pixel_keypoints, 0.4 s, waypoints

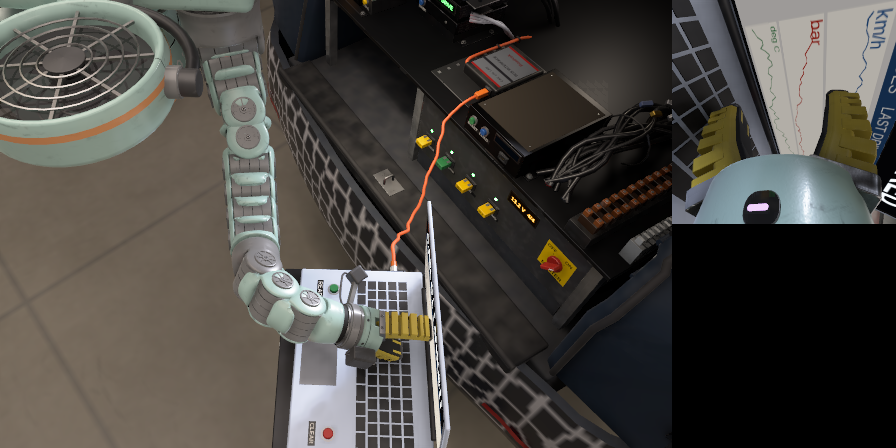R 117 183 834, 91 27 32, 42 -51 -76, 65. Camera 866, 0 -57 -82

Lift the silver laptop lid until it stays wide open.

R505652519559688515585662521
